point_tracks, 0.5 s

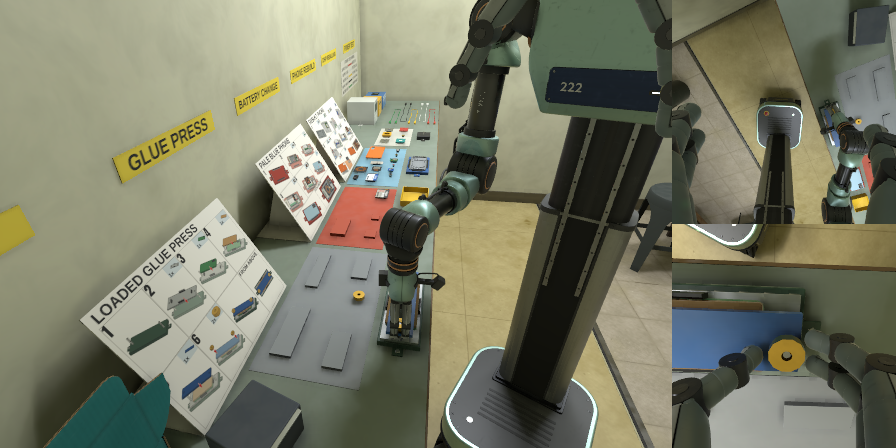R 138 210 806, 5 85 52, -15 52 -84, 34, tips 0 -26 145, 12 25 147, -12 25 147. L 165 -96 285, 6 86 51, -78 -28 56, 126, tips 0 75 145, 12 -74 147, -12 -74 147. Base. Camera 663, -5 -86 -51
0: (400.9, 277.0, 0.744)
1: (398.8, 311.2, 0.829)
2: (398.6, 329.6, 0.783)
3: (0.000, -0.026, 0.145)
4: (0.012, 0.025, 0.147)
5: (-0.012, 0.025, 0.147)
10: (598.3, -107.9, 0.224)
11: (458.5, 89.9, 0.326)
12: (673.4, 108.5, 0.244)
13: (0.000, 0.075, 0.145)
14: (0.012, -0.074, 0.147)
15: (-0.012, -0.074, 0.147)
base: (0.000, 0.000, 0.000)

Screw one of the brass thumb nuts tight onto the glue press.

0: (400.2, 277.3, 0.743)
1: (386.8, 315.9, 0.819)
2: (409.7, 325.6, 0.791)
3: (0.000, -0.027, 0.145)
5: (-0.012, 0.025, 0.146)
10: (598.1, -107.9, 0.224)
11: (458.4, 89.9, 0.326)
12: (673.3, 108.4, 0.244)
